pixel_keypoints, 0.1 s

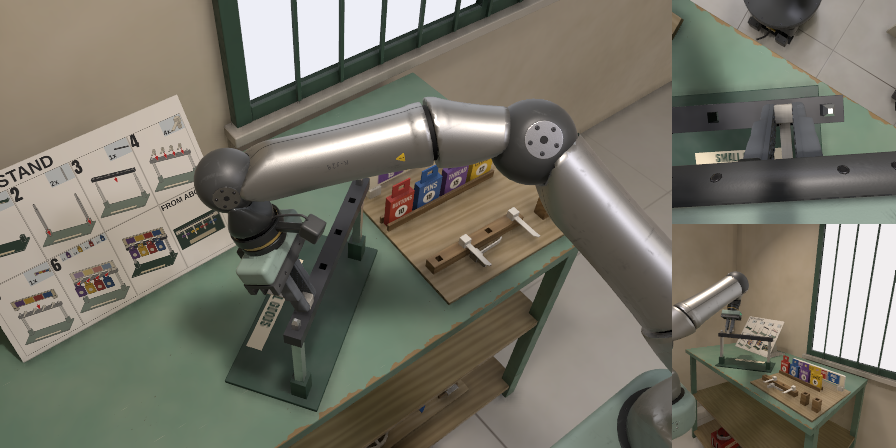R -46 102 914, 38 69 62, -32 73 -61, 15. Camera 980, 0 -65 -76

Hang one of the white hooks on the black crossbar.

R429521500473587504460627496
